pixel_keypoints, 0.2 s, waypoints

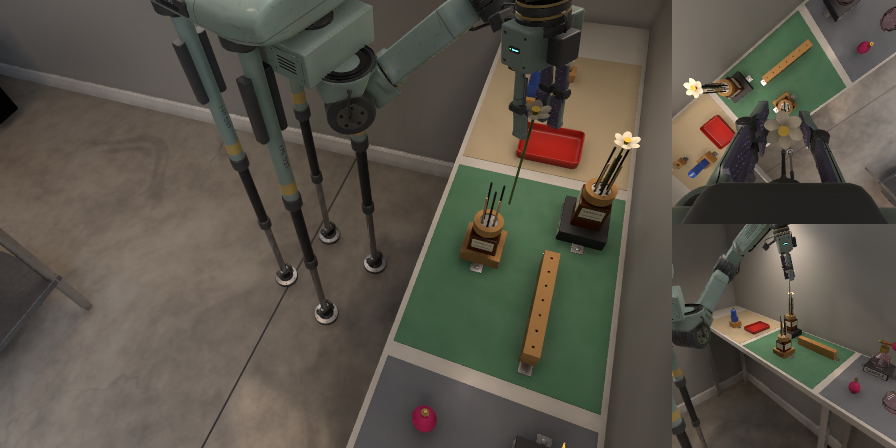R 285 -149 669, 22 70 68, -87 45 -19, 38. Base. Camera 868, -12 -58 -81

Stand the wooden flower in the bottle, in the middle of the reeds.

R694218512703327511674350513 B500500500
